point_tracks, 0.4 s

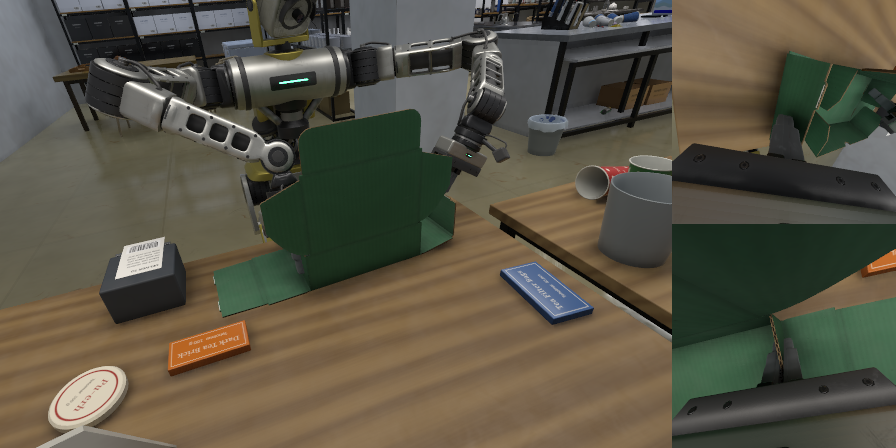R -63 81 689, 21 97 15, -93 25 -28, 2. L 226 -62 804, -41 87 29, -83 -22 -51, 0. Base. Camera 448, -8 -86 -51
0: (287.6, 204.0, 0.671)
1: (307.7, 263.5, 0.692)
2: (296.6, 266.8, 0.686)
10: (463.6, 145.4, 0.769)
11: (433.0, 194.2, 0.799)
12: (439.2, 196.5, 0.809)
base: (0.000, 0.000, 0.000)

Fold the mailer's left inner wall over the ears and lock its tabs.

0: (288.2, 204.2, 0.673)
1: (307.9, 263.6, 0.694)
2: (298.0, 266.6, 0.688)
10: (466.6, 148.7, 0.776)
11: (427.7, 192.7, 0.790)
12: (445.9, 201.4, 0.823)
